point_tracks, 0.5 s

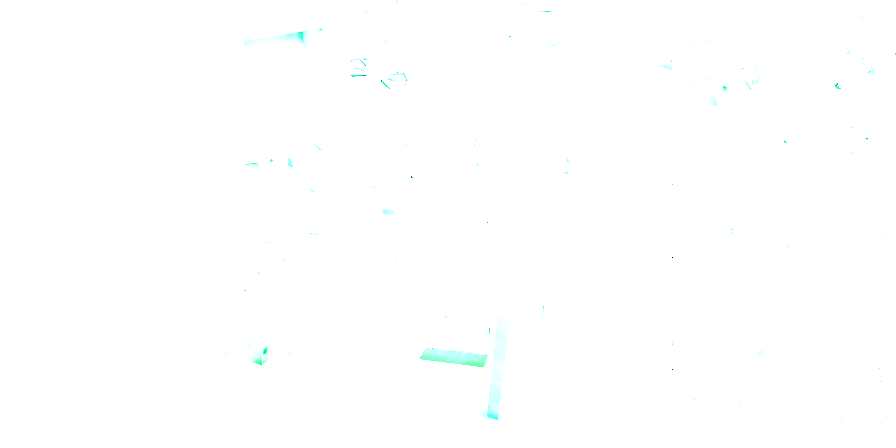R 316 -184 1102, -1 93 36, 79 -22 58, 128. L 31 -8 786, 0 93 36, -92 14 -37, 20. Base. Camera 403, 1 -93 -36
0: (531.6, 39.6, 1.058)
1: (495.1, 119.2, 1.059)
2: (549.9, 108.4, 1.144)
10: (362.8, 117.1, 0.743)
11: (345.7, 218.8, 0.779)
12: (376.0, 214.2, 0.794)
base: (0.000, 0.000, 0.000)

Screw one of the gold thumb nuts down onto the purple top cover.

0: (531.6, 39.7, 1.058)
1: (495.1, 119.2, 1.059)
2: (549.9, 108.5, 1.144)
10: (363.0, 117.1, 0.743)
11: (340.2, 219.8, 0.776)
12: (381.4, 213.2, 0.797)
